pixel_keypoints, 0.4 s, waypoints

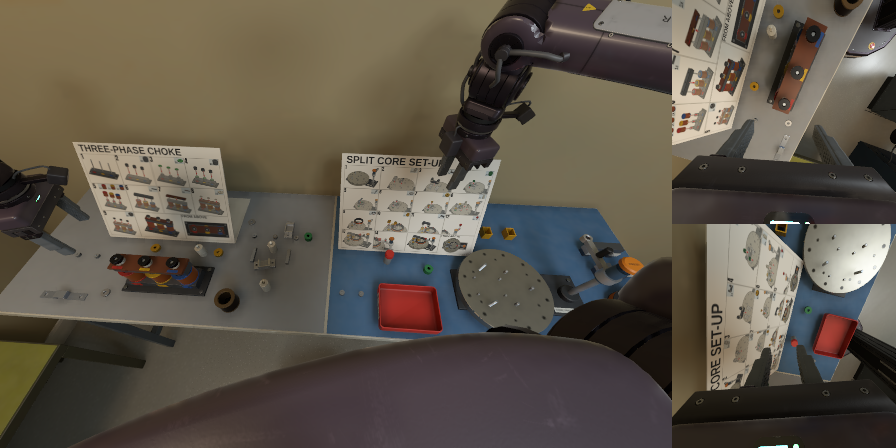R 249 -104 553, 0 57 82, 24 80 -55, 33. L -570 18 541, 0 57 82, 22 80 -55, 80. Base. Camera 708, 0 -57 -82

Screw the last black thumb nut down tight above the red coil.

done
